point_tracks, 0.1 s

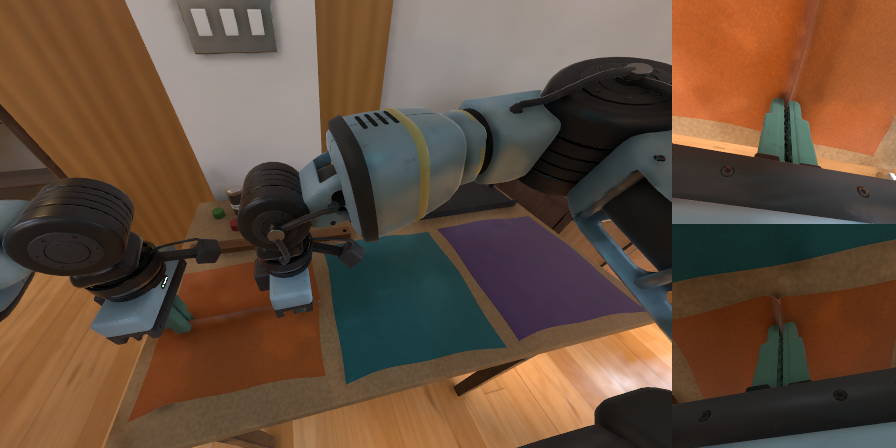R -63 133 376, 0 73 68, 21 66 -72, 2. L -242 154 352, -1 73 68, 20 67 -72, 3. Base. Head -11 43. Camera 368, 0 -73 -68
0: (286.9, 257.2, 0.295)
1: (296.8, 296.3, 0.384)
2: (297.9, 308.3, 0.369)
10: (136.0, 277.8, 0.271)
11: (179.1, 328.5, 0.344)
12: (183.4, 314.2, 0.361)
base: (0.000, 0.000, 0.000)
head: (-0.200, 0.747)

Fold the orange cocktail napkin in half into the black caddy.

0: (285.1, 249.2, 0.284)
1: (295.7, 291.9, 0.373)
2: (296.7, 303.0, 0.358)
10: (127.4, 269.4, 0.259)
11: (174.2, 322.8, 0.333)
12: (178.3, 310.1, 0.347)
